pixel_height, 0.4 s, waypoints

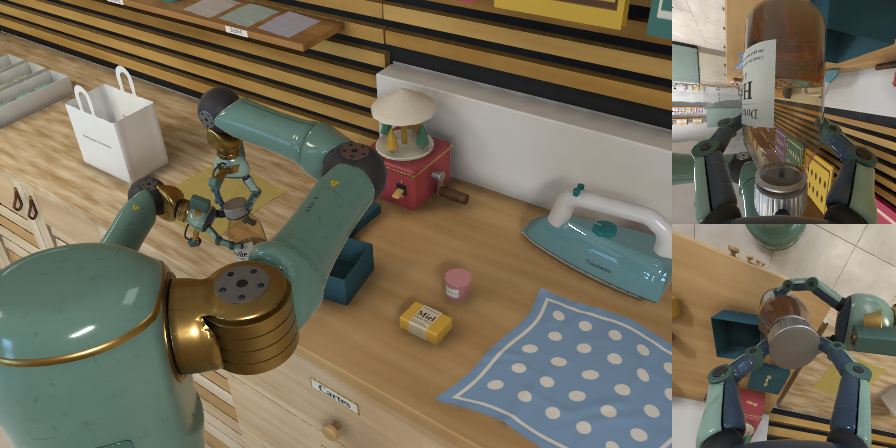R -212 662 964, 0 100 0, -96 1 26, 32, tips 0 -14 95, 0 29 97. L -213 718 964, 91 34 -22, 24 0 97, 51, tips 0 30 96, 0 -32 96. Camera 877, -5 59 80, 100 8 0

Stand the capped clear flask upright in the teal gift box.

R239204215501510500485t500528481i500454474 L244232159500500500485t500467489i500547475
